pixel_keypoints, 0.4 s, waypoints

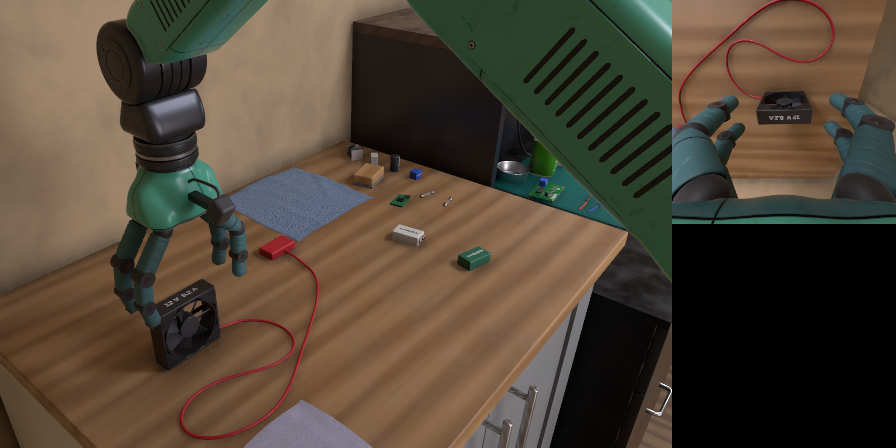R -166 66 664, 0 86 51, -65 38 -65, 102, tips 18 -59 147, 18 59 147, -18 59 147, -18 -58 147. Camera 499, 1 -87 -50

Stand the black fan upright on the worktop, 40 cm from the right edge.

R341477524392582516313651526t500504501i500494501m500496500r500505500
